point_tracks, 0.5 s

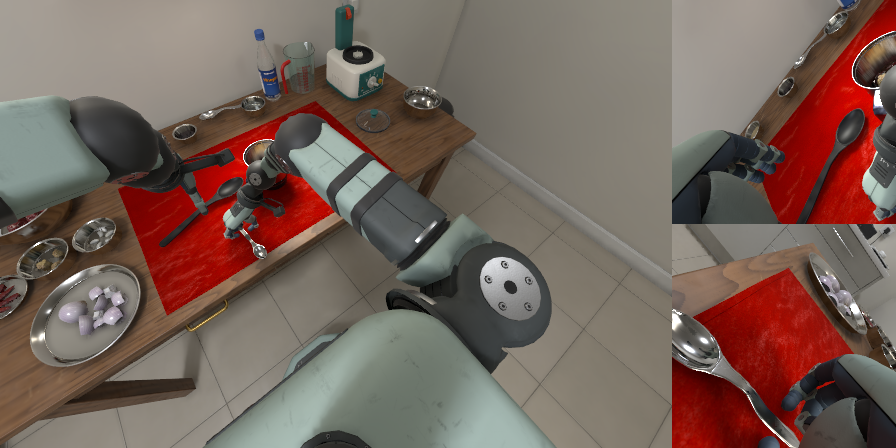R -262 26 726, -5 52 85, -83 45 -33, 15, tips 14 20 91, 14 58 92, 5 37 63, -9 34 56. L -268 -60 477, 0 51 86, 60 69 -40, 81, tips 13 10 103, 18 -89 104, 3 -89 105, -11 -90 102. Camera 642, 0 -50 -86
0: (230.8, 208.3, 0.624)
1: (249.1, 229.4, 0.732)
2: (237.6, 235.0, 0.720)
3: (0.014, 0.020, 0.091)
4: (0.014, 0.058, 0.092)
5: (0.005, 0.037, 0.063)
6: (-0.009, 0.034, 0.056)
10: (152.9, 141.0, 0.373)
11: (202.6, 209.0, 0.457)
12: (182.8, 174.6, 0.497)
13: (0.013, 0.010, 0.103)
14: (0.018, -0.089, 0.104)
15: (0.003, -0.089, 0.105)
16: (-0.011, -0.090, 0.102)

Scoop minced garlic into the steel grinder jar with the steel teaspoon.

0: (232.1, 209.8, 0.630)
1: (249.9, 230.5, 0.738)
2: (238.4, 236.0, 0.727)
4: (0.015, 0.059, 0.092)
6: (-0.009, 0.034, 0.055)
10: (153.0, 141.1, 0.373)
11: (202.7, 209.1, 0.456)
12: (182.9, 174.6, 0.497)
